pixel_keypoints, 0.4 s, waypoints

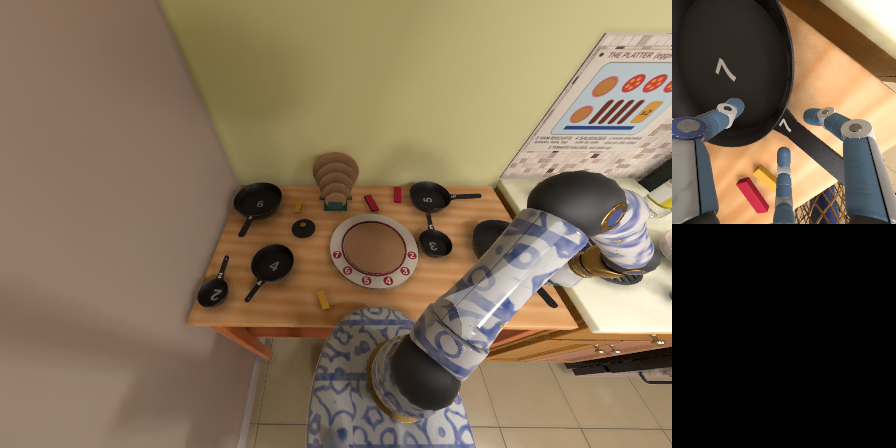R 606 161 697, -2 38 93, 7 92 -37, 71, tips 0 -58 147, 29 17 147, -33 19 147. Base. Head 0 52. Camera 703, 0 -62 -78

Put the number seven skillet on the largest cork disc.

R720573541681563532690601538t500500500i500500500m500500500 B500500500
